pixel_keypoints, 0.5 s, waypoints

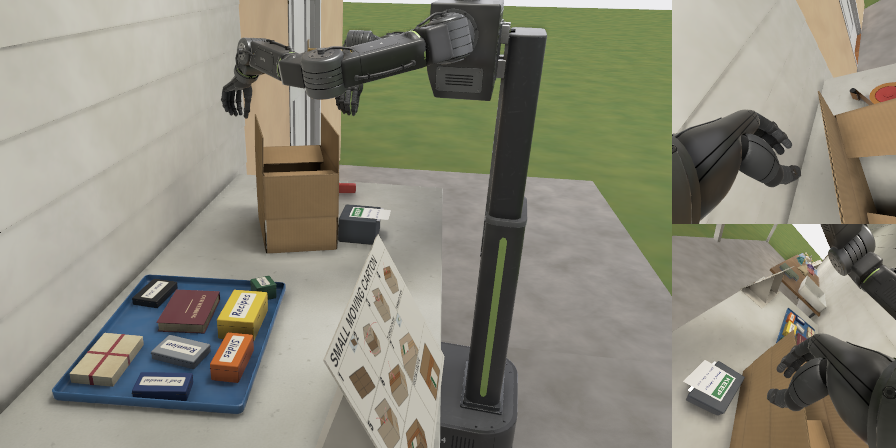R 51 -325 1714, -2 92 39, -28 37 -89, 24, tips 13 21 105, 17 57 105, 3 58 105, -10 58 102, -23 60 92. L -260 -309 1665, -1 92 40, 63 32 -71, 24, tips 12 -20 105, 18 -57 106, 3 -57 106, -10 -58 102, -23 -60 92. Base. Camera 746, 1 -92 -40

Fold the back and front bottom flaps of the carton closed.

R514292512516352513511358509t500499500i500500500m500500501r499500500l500500500 L409295512415362510406357513t500500500i500500500m500499500r500499500l500499500 B500500500
